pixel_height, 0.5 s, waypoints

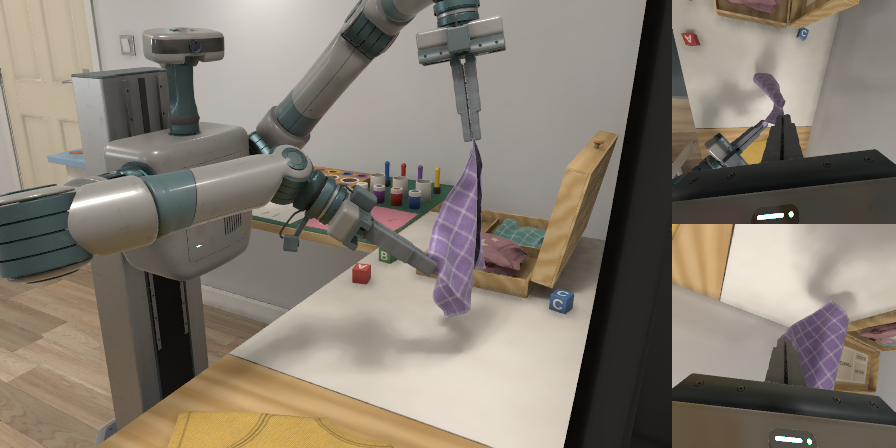R 136 364 835, 83 55 -3, 4 1 100, 2. L 212 177 920, 14 97 -21, 94 -20 -27, 2. Base. Camera 549, 0 33 94, 100 1 0

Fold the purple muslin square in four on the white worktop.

R426247228498471523498 L479135365493510501498 B500500500
